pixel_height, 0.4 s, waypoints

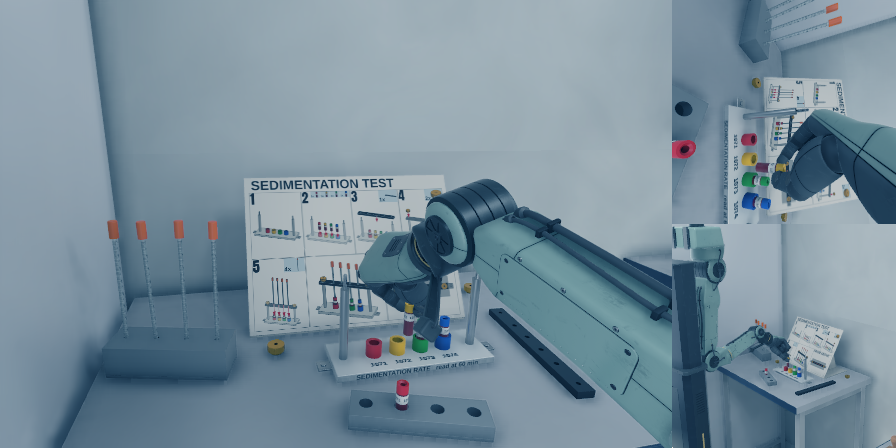R 112 290 584, 37 76 53, -77 -6 64, 3, tips 19 39 148, 22 68 150, 8 54 76, -13 51 68. Base. Camera 394, 0 27 96, 100 -2 0

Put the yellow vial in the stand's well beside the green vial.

R398305094501482502497t501510497i501489496m500500500r500500500 B500500500
